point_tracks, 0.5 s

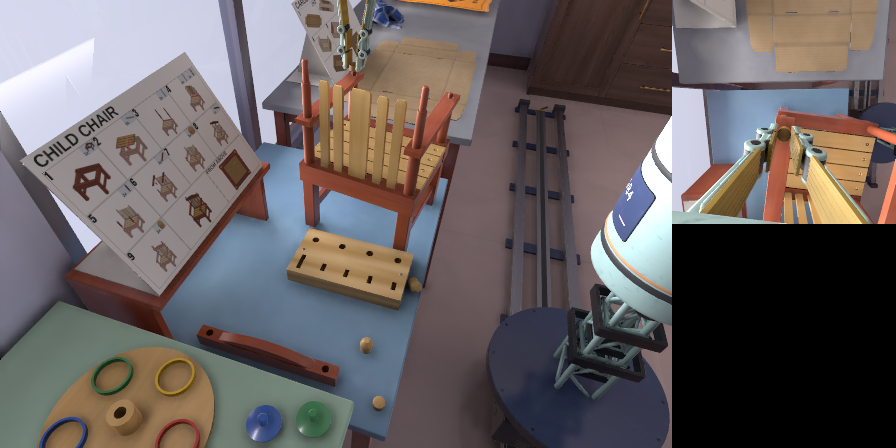R 46 -423 1071, 0 72 69, 88 33 -34, 23. Base. Camera 819, 0 -72 -70
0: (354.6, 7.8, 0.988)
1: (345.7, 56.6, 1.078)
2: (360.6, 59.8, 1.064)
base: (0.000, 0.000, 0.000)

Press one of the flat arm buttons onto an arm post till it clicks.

0: (354.8, 16.2, 1.000)
1: (347.7, 64.2, 1.089)
2: (358.8, 66.6, 1.078)
